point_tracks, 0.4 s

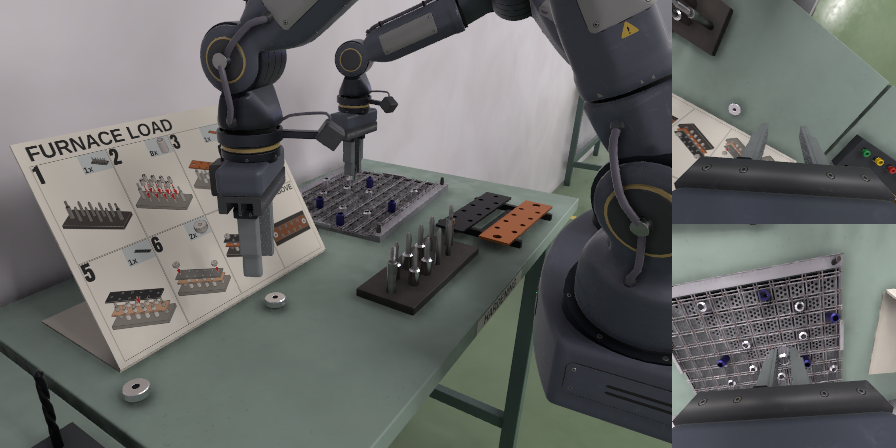R 36 -118 1102, 0 92 39, -59 31 -75, 16. L -90 37 611, 1 92 39, -13 39 -91, 44. Base. Camera 418, -1 -92 -39
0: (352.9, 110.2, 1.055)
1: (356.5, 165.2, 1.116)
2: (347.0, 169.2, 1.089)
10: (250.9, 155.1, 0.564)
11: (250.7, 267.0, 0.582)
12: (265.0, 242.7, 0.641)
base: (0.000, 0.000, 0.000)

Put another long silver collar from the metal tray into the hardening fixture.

0: (377.9, 111.0, 0.964)
1: (378.9, 171.9, 1.018)
2: (373.4, 174.4, 1.003)
10: (250.6, 155.3, 0.564)
11: (250.4, 267.2, 0.582)
12: (264.7, 242.8, 0.641)
